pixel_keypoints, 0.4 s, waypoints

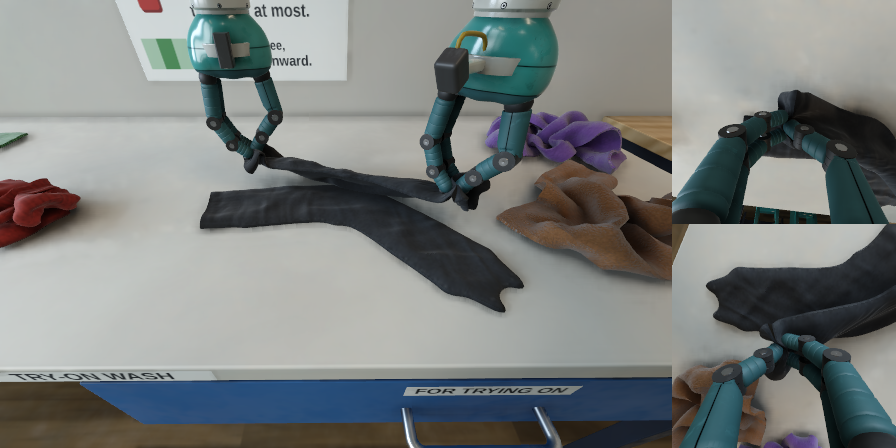R 138 -52 306, 0 77 64, -69 -46 55, 0, tips 0 -9 146, 12 5 147, -12 6 147. L -121 -113 381, 0 77 64, 99 -9 11, 0, tips 0 8 145, 12 -4 146, -12 -4 146. Base. Head 0 40. Camera 1048, 0 -77 -64

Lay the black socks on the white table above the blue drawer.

R652293479625475479604462487t500525485i500480490m500480490 L384262484416408486398409487t500476486i500518490m500518490 B500499500
